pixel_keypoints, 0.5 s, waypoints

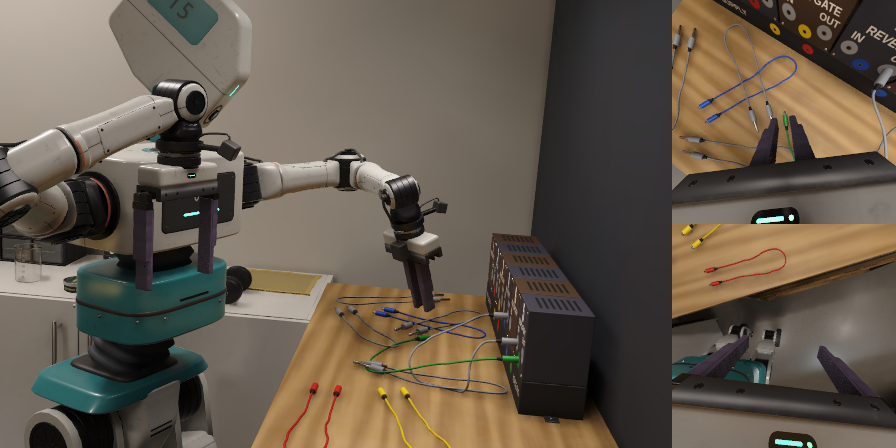R -242 74 1231, -6 98 18, -50 12 -86, 128. L 188 169 1743, 21 91 37, 59 18 -79, 22. Base. Camera 552, 6 -98 -18

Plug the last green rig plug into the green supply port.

R343455500 L574591508591667508578658508 B500500500
